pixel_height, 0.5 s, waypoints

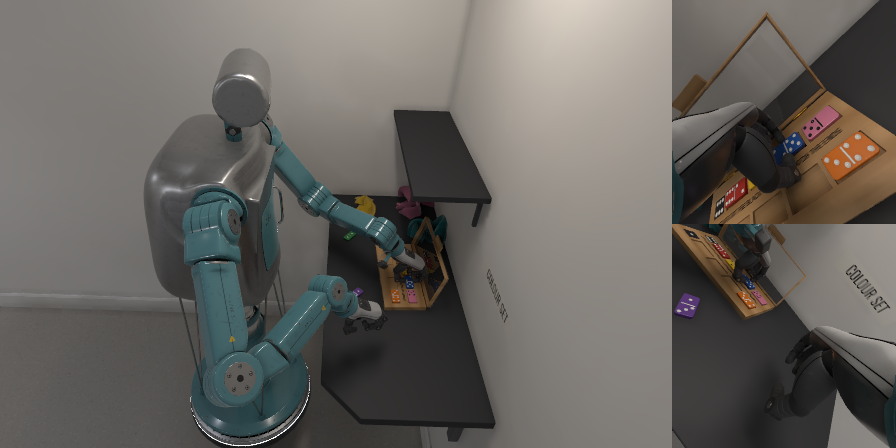R 96 888 684, 0 100 0, 97 0 23, 23, tips 16 21 106, 16 73 108, 6 44 74. L 256 949 923, 0 100 0, -100 0 -3, 11, tips 17 -28 107, 18 -64 108, 7 -44 65. Base. Camera 961, 2 61 79, 100 -3 0

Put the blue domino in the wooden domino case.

R363330073500500500501t500500500i500500500m500500500 L408282012500500500506t500503500i500495500m500501503
